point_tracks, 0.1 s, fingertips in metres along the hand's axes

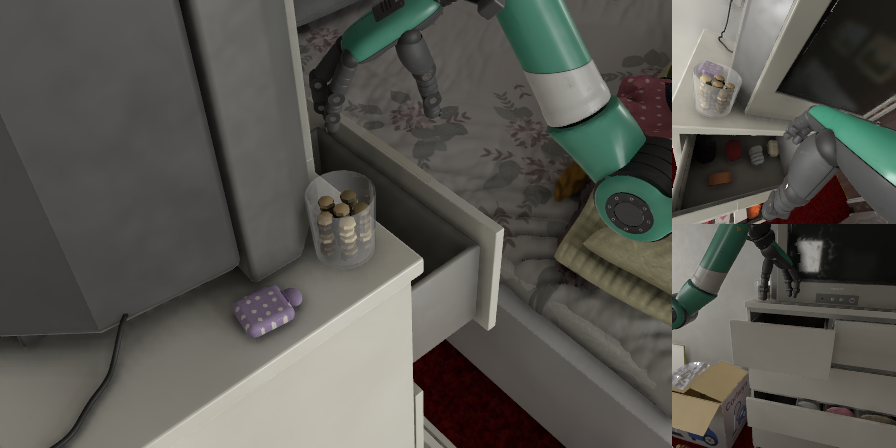R 58 -145 1058, 7 70 71, -100 9 0, 110, tips 21 -7 153, 30 122 155, 6 124 155. Camera 934, -8 -70 -71
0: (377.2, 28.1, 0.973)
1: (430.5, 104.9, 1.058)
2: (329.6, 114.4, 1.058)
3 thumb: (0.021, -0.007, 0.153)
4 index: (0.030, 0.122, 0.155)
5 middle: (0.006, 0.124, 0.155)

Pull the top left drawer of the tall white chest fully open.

0: (381.4, 37.6, 0.995)
1: (421.8, 113.5, 1.083)
2: (337.3, 118.0, 1.080)
3 thumb: (0.021, 0.011, 0.156)
4 index: (0.030, 0.111, 0.157)
5 middle: (0.006, 0.117, 0.155)
